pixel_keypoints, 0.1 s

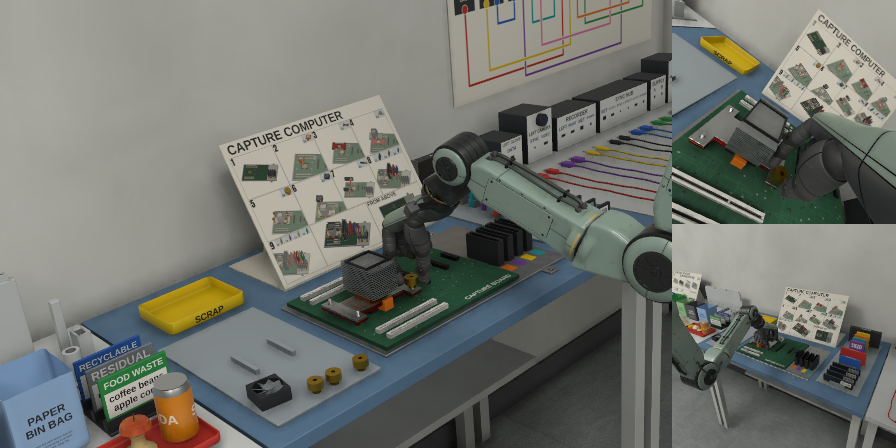R 131 89 1517, 11 92 36, -58 -24 78, 0, tips 4 43 149, 37 68 150, 8 54 85, -14 50 75. Base. Camera 1493, -11 -93 -36

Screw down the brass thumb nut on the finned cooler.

R568479500t509509500i495491498m500500500r500500499 B500500500
